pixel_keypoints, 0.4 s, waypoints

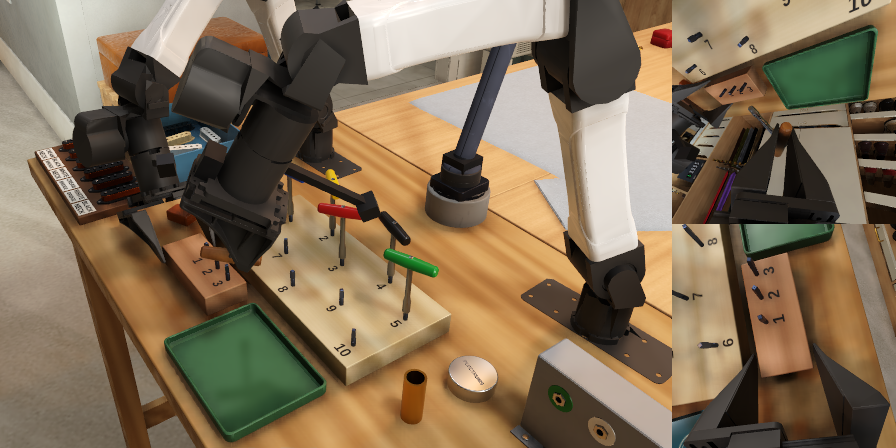R -211 33 888, 26 96 11, -83 29 -48, 72. L -96 37 685, -49 67 56, 0 64 -77, 14. Camera 541, 1 -84 -55

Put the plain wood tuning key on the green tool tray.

R320379495377487497315517497 L469531471424633508420604487
